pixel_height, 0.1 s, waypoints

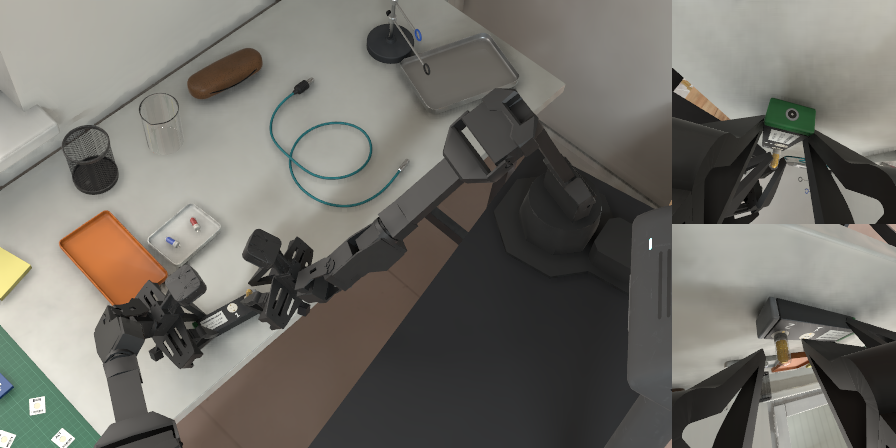R -117 1419 792, -70 68 22, -30 0 -95, 36. L -183 1441 742, 59 71 38, -55 1 84, 34. Camera 1461, 1 84 55, 100 -2 0

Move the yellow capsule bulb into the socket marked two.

R249291042500500501500 L207324020500500501524
